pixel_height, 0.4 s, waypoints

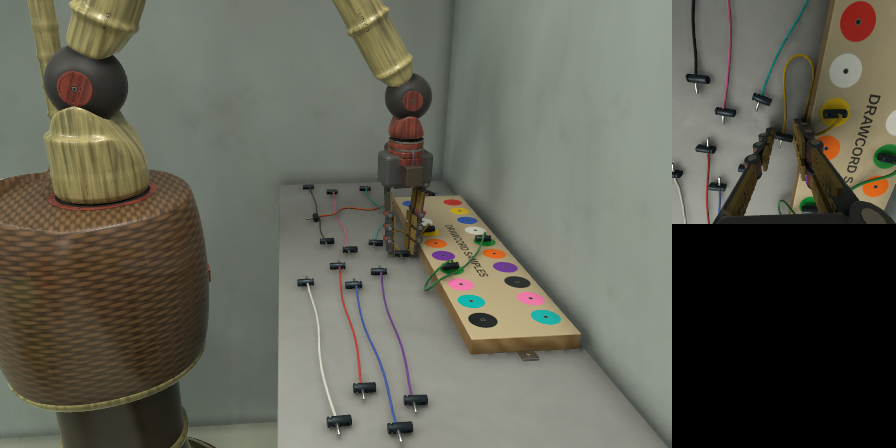R 125 448 1015, 0 100 0, 96 0 27, 30. Base. Camera 475, 0 37 93, 100 0 0

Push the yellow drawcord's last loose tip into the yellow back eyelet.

R401241029522500506496 B500500500
